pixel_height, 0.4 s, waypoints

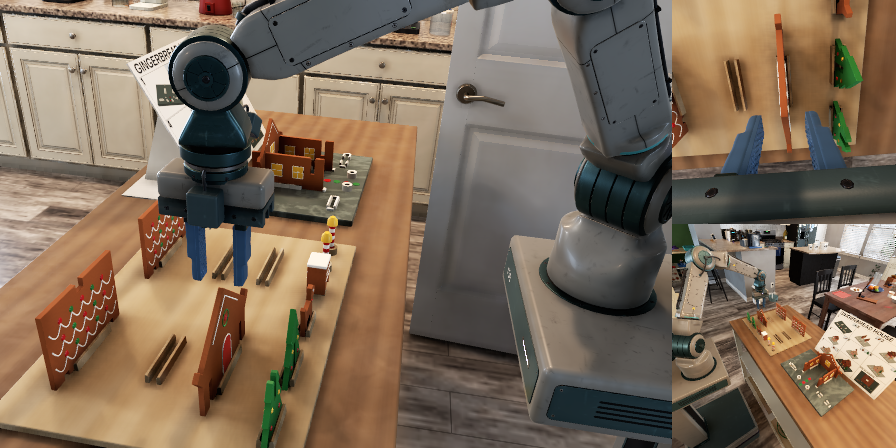R -108 354 541, 0 100 0, 99 0 -16, 36. Base. Camera 513, 3 47 88, 100 -6 0

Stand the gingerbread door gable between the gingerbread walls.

R220305109501501499487 B500500500
